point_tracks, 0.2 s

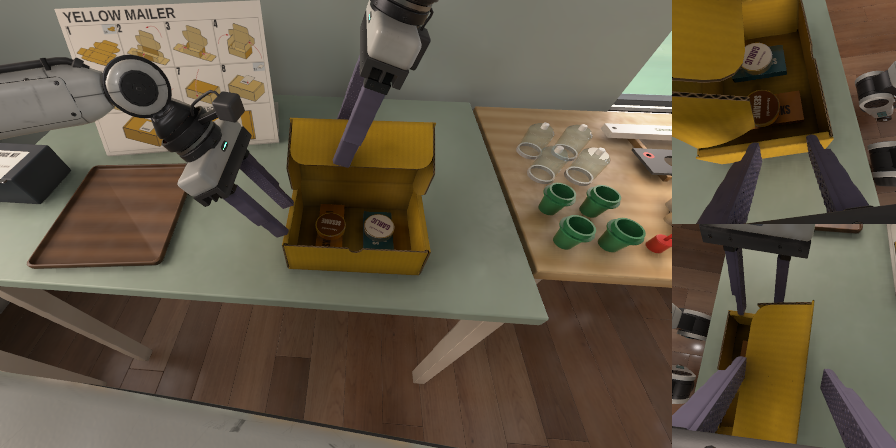R 13 -130 438, -31 57 76, 5 -79 61, 85. L -93 -15 508, 51 55 67, -6 80 -60, 52. Base. Head 8 53. Camera 482, 0 -61 -79
0: (377.5, 53.6, 0.347)
1: (342.5, 158.4, 0.406)
2: (345.0, 115.0, 0.470)
10: (228.4, 167.2, 0.428)
11: (276.9, 231.2, 0.486)
12: (284.0, 198.6, 0.529)
base: (0.000, 0.000, 0.000)
head: (0.148, 0.919)

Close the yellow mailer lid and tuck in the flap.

0: (375.2, 61.9, 0.353)
1: (340.9, 154.9, 0.423)
2: (342.6, 128.2, 0.463)
10: (232.8, 172.2, 0.434)
11: (279.5, 234.9, 0.493)
12: (286.5, 202.8, 0.536)
head: (0.147, 0.919)
